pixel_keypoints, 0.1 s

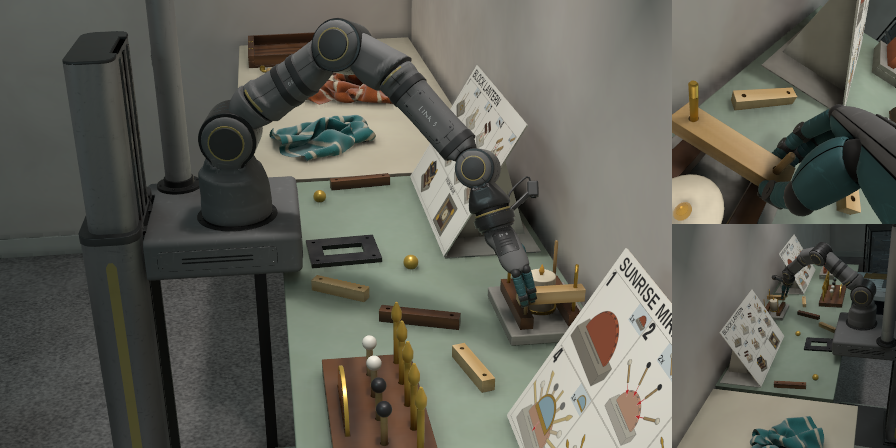R 309 111 1536, 32 78 53, 7 54 -84, 17, tips 12 25 104, 18 54 105, 4 56 104. Base. Camera 836, -3 -91 -42

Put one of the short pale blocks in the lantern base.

R670532506685609501688622509t501517494i500488496m499495499 B500500500
